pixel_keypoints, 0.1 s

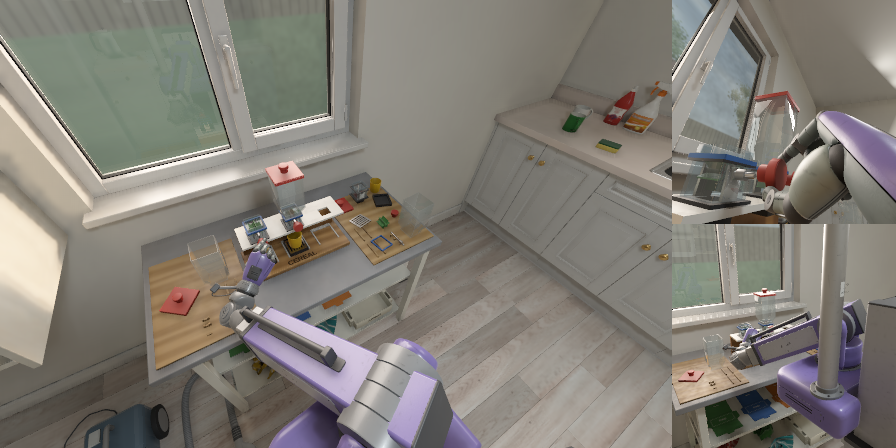R -239 69 881, 5 -49 87, 45 -77 -46, 13, tips 16 22 122, 16 67 123, 7 33 70, -8 29 64, -17 31 57. Base. Camera 874, 0 -71 -71

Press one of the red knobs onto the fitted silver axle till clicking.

R415565500426533497427527504t502518495i502482496m500500501r500500499l501500501 B500500500
